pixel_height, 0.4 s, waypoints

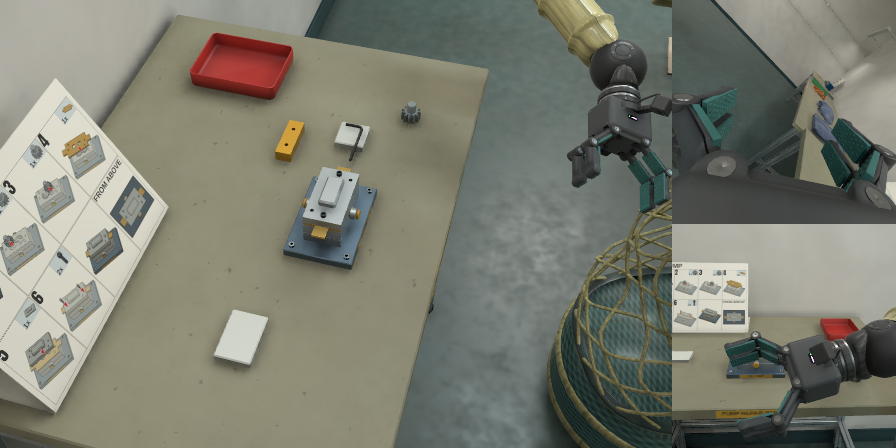R 415 905 831, -13 22 -97, -90 -43 3, 112. Camera 1132, 0 76 65, 100 0 0

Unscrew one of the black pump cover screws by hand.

R613191225503501497458
